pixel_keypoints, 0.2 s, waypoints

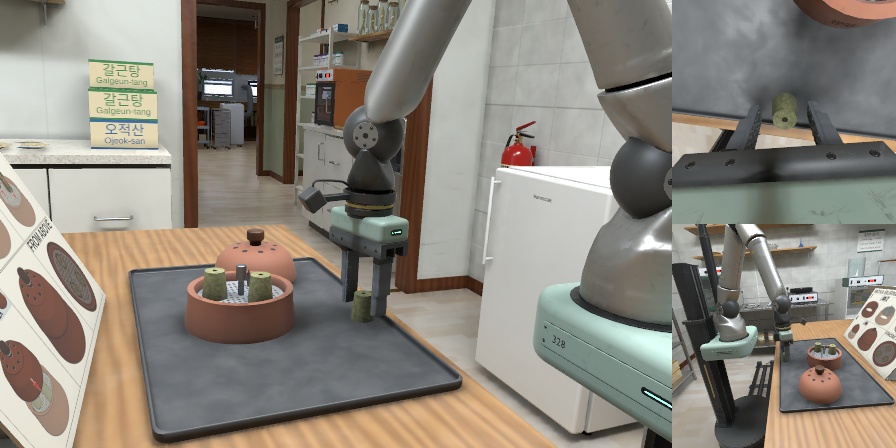R 38 104 762, -4 97 22, -58 -20 79, 52. Camera 298, 5 -97 -22

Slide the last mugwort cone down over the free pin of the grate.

R531484500535619518518605483
